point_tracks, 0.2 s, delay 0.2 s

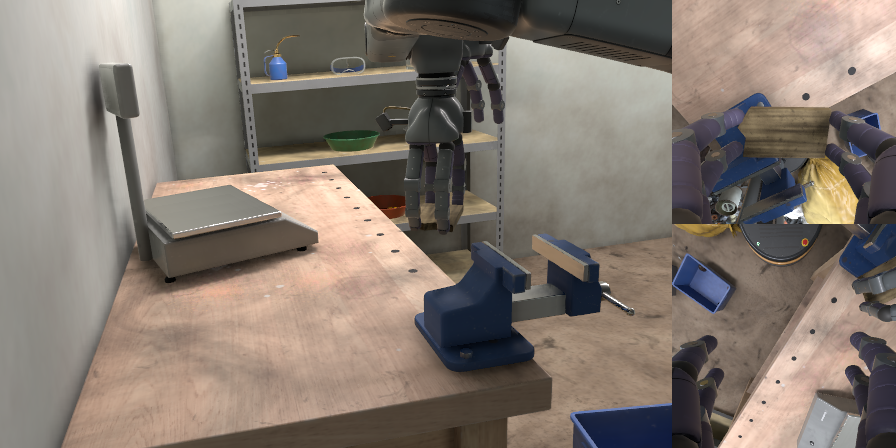R 232 -190 1141, 7 95 29, -73 25 -64, 151, tips 22 -87 176, 22 87 176, -22 87 176, -22 -87 176. L 159 -22 974, 6 95 30, 34 -30 89, 97, tips 22 61 176, 22 -56 176, -22 -61 176, -22 61 176. Camera 447, -6 -95 -29
0: (460.4, 53.1, 1.106)
1: (487.1, 114.0, 1.196)
2: (431.7, 127.0, 1.086)
3: (0.022, -0.087, 0.176)
4: (0.022, 0.087, 0.176)
5: (-0.022, 0.087, 0.176)
6: (-0.022, -0.087, 0.176)
10: (435.5, 133.2, 0.938)
11: (442.9, 198.9, 1.027)
12: (428.2, 220.0, 0.922)
13: (0.022, 0.061, 0.176)
14: (0.022, -0.056, 0.176)
15: (-0.022, -0.061, 0.176)
16: (-0.022, 0.061, 0.176)

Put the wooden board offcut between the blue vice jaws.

0: (460.3, 53.1, 1.105)
1: (487.0, 114.1, 1.196)
2: (431.6, 127.1, 1.086)
10: (493.6, 135.9, 0.883)
11: (486.6, 206.7, 0.967)
12: (500.1, 226.5, 0.870)
13: (0.022, 0.056, 0.176)
14: (0.022, -0.047, 0.176)
15: (-0.022, -0.053, 0.177)
16: (-0.022, 0.052, 0.176)
